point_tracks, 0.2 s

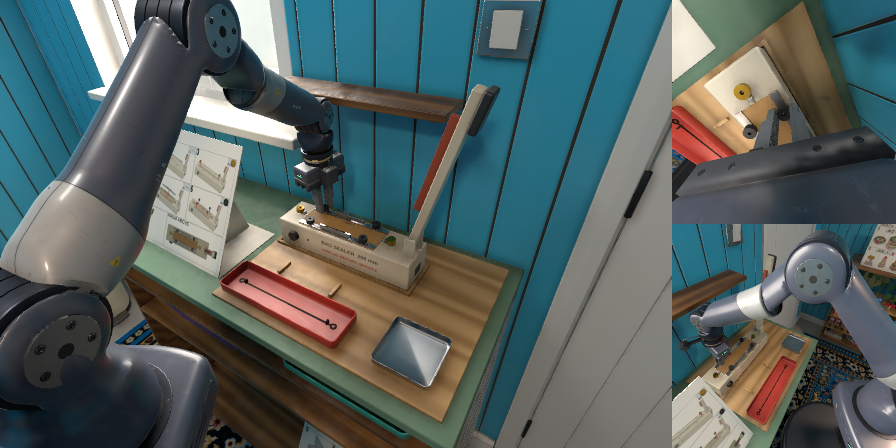R -27 -45 910, 9 78 62, 74 -47 48, 18. Base. Camera 600, -6 -81 -59
0: (317.6, 159.3, 0.836)
1: (317.3, 207.5, 0.901)
2: (329.5, 200.4, 0.919)
base: (0.000, 0.000, 0.000)

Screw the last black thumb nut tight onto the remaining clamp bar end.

0: (317.5, 159.4, 0.835)
1: (316.1, 205.6, 0.907)
2: (330.8, 202.3, 0.912)
